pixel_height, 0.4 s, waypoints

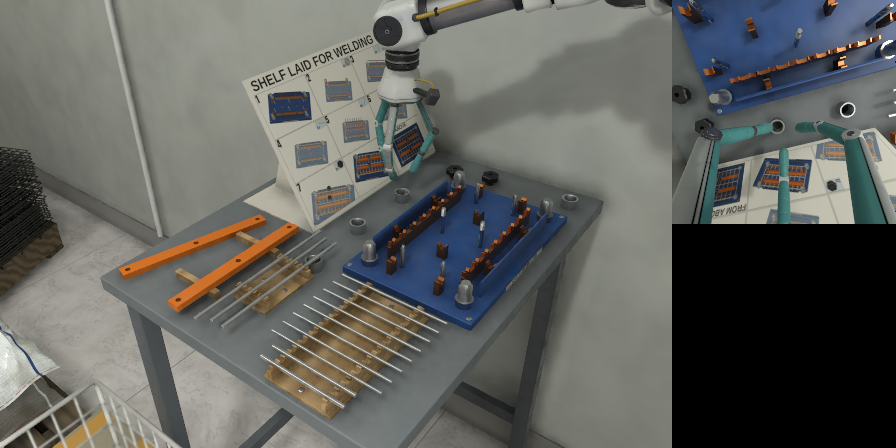R 104 563 1055, 0 100 0, -100 0 -10, 41, tips 0 -27 199, 23 13 199, -23 13 199. Base. Camera 640, -2 55 84, 100 3 0

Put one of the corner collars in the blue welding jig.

R401180044501499499501t500500500i500500500m500500500 B500500500
